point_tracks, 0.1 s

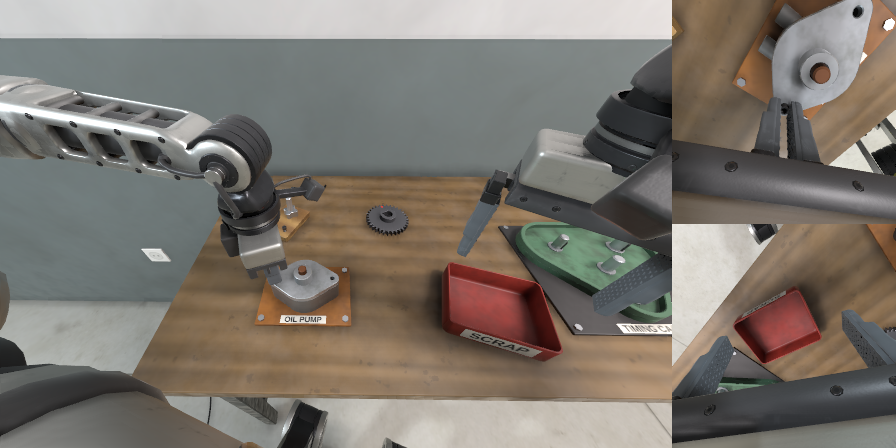R 194 45 231, 0 72 70, -83 -39 39, 110. L -102 79 379, 0 72 70, 35 65 -67, 8. Base. Head 19 44. Camera 1210, 0 -72 -70
0: (641.9, 157.8, 0.148)
1: (615.7, 301.8, 0.206)
2: (461.9, 240.4, 0.257)
10: (254.4, 217.7, 0.295)
11: (273.7, 278.8, 0.369)
12: (270.7, 265.0, 0.388)
base: (0.000, 0.000, 0.000)
head: (0.326, 0.769)

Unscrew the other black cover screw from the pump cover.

0: (642.7, 157.6, 0.147)
1: (616.2, 301.7, 0.206)
2: (462.2, 240.3, 0.257)
10: (255.4, 217.6, 0.295)
11: (276.8, 275.0, 0.374)
12: (268.8, 268.4, 0.383)
